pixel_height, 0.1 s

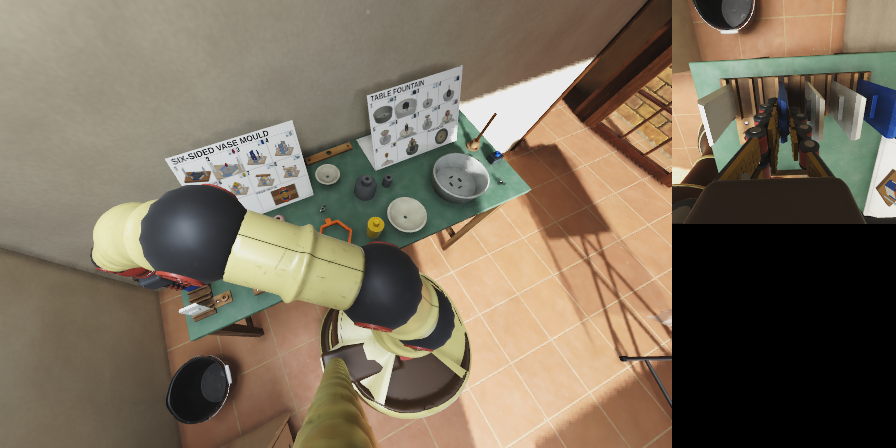R -469 800 169, -1 100 0, -40 0 91, 10. Camera 903, 1 91 42, 100 -1 0

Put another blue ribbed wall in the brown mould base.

R182280114500501500490
